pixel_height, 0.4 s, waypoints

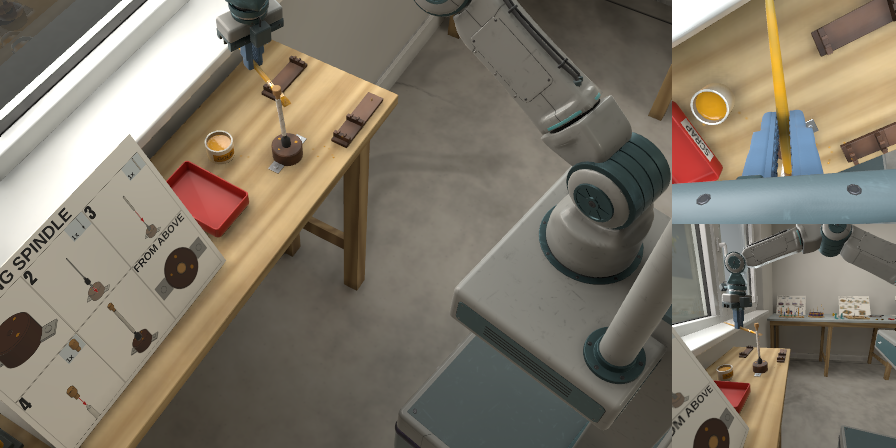R -164 1103 1111, -4 100 4, 81 1 59, 9. Base. Camera 1276, -1 83 56, 100 1 0

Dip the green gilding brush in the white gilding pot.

R253064160500500500491 B500500500
